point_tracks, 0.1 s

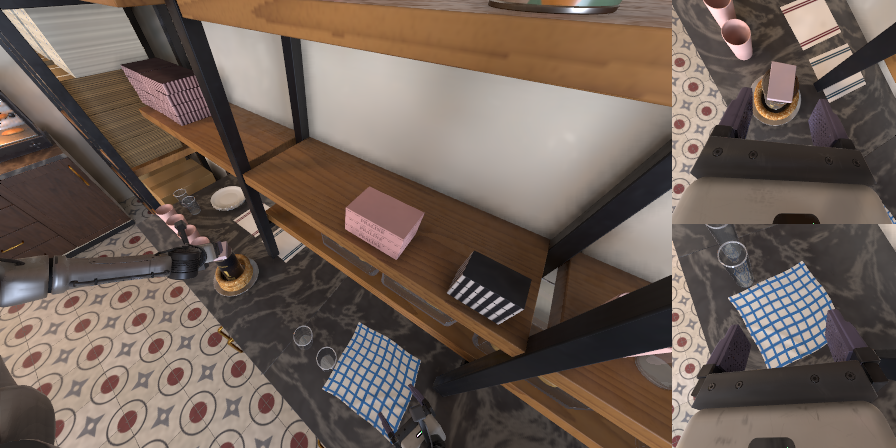R 167 476 585, -36 -15 92, 82 -53 24, 94. L -442 87 768, -20 -10 98, 96 -20 18, 71. Base. Head 29 49. Camera 953, 0 -66 -75
0: (434.1, 456.1, 0.475)
1: (382.0, 421.3, 0.572)
2: (414.7, 389.9, 0.599)
10: (191.1, 257.0, 0.651)
11: (220.0, 245.6, 0.776)
12: (191.8, 251.4, 0.760)
base: (0.000, 0.000, 0.000)
head: (0.500, 0.851)

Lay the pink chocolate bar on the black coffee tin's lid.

0: (434.1, 456.1, 0.475)
1: (382.0, 421.3, 0.572)
2: (414.8, 389.9, 0.599)
10: (189.0, 257.9, 0.639)
11: (218.7, 246.1, 0.764)
12: (190.0, 252.1, 0.748)
